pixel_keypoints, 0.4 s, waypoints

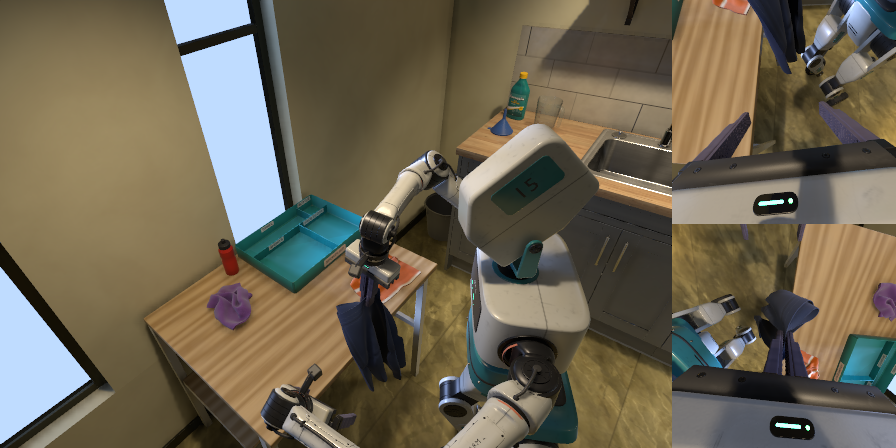R 81 195 1050, -3 73 69, -75 -47 47, 6. L -21 460 1025, 35 37 86, 85 26 -45, 128. Base. Camera 1132, -7 -78 -62

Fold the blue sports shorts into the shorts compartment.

R534591537534636534529631530 L472771500
